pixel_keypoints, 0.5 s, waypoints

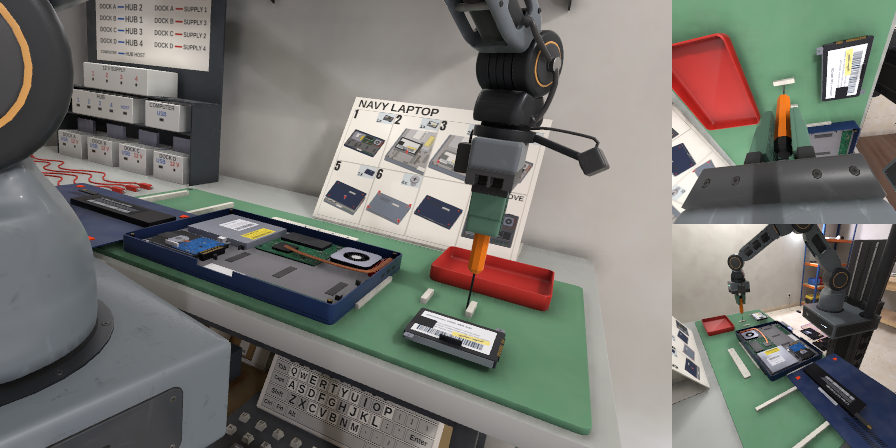R 187 -2 561, -11 95 27, -45 20 -87, 18. Base. Camera 257, 12 -96 -27

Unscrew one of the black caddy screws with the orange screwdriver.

R652296494640445480625445509 B500500500
